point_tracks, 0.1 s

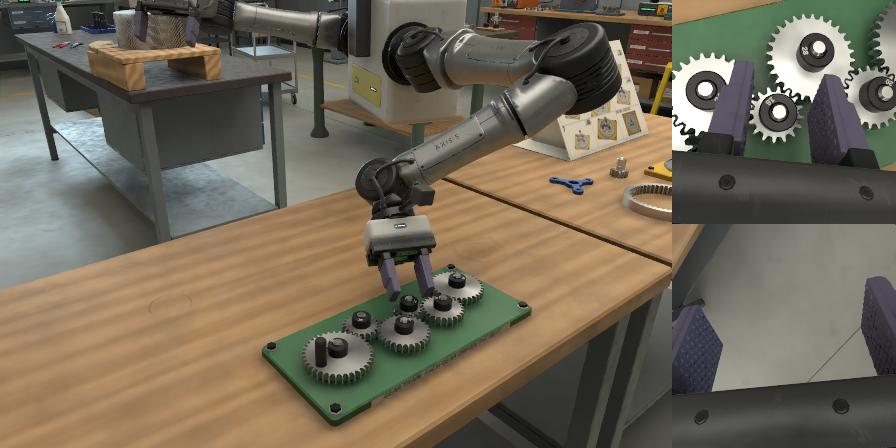R -350 -386 1140, -12 99 -1, -99 -12 4, 94. L 106 91 798, 17 86 -47, -98 9 -18, 38. Base. Camera 493, -1 -90 -43
0: (171.9, -22.5, 1.141)
1: (191.9, 38.1, 1.137)
2: (137.6, 32.3, 1.142)
10: (390.6, 214.7, 0.855)
11: (389.4, 288.6, 0.793)
12: (428.1, 283.9, 0.803)
base: (0.000, 0.000, 0.000)

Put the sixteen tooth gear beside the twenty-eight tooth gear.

0: (172.0, -22.7, 1.140)
1: (191.9, 38.0, 1.137)
2: (137.6, 32.1, 1.142)
10: (391.5, 191.9, 0.838)
11: (379.3, 266.7, 0.773)
12: (440.5, 259.8, 0.790)
